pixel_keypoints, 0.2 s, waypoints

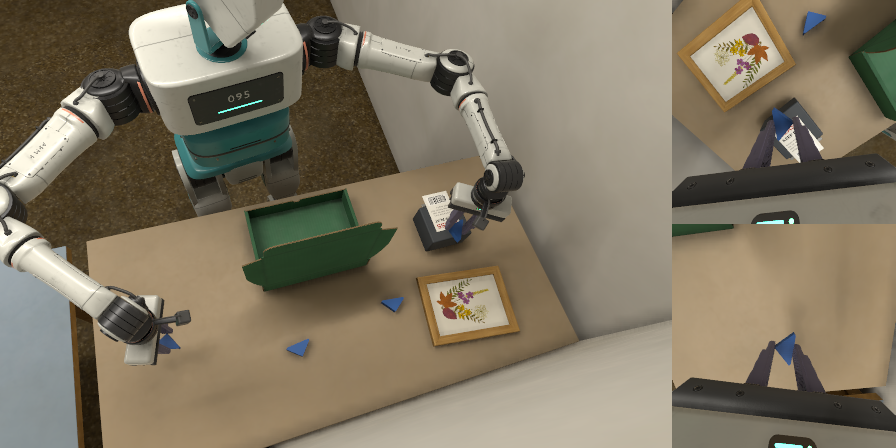R -388 265 951, -10 40 91, 4 92 -40, 33. L 314 7 1085, -10 40 91, -96 -26 1, 33. Base. Camera 1959, 10 -40 -91

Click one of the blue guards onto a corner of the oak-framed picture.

R313659500331658497328685503 L638472500612499500627505500 B500500433
